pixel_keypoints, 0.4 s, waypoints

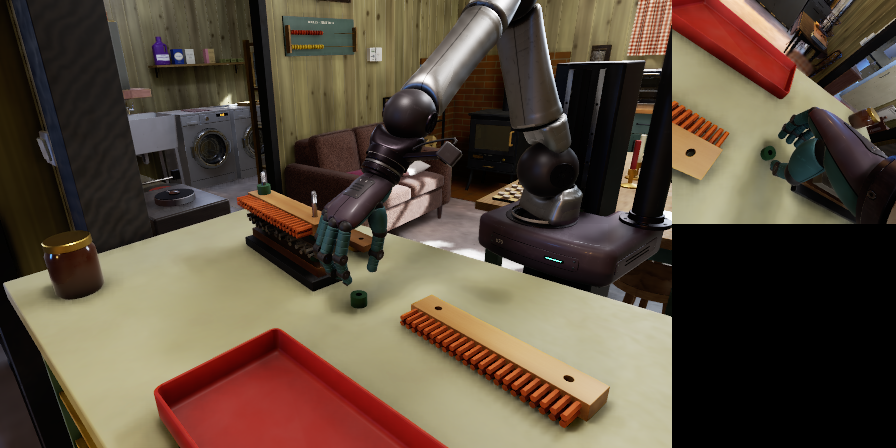R 33 66 625, 4 93 35, -81 24 -54, 36, tips 15 21 124, 22 73 126, 4 73 125, -13 73 121, -28 74 109. Base. Camera 1294, -4 -93 -35

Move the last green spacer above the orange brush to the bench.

R497340502517458504483471500t500500500i499500500m500500500r500501500l500501500 B500500500
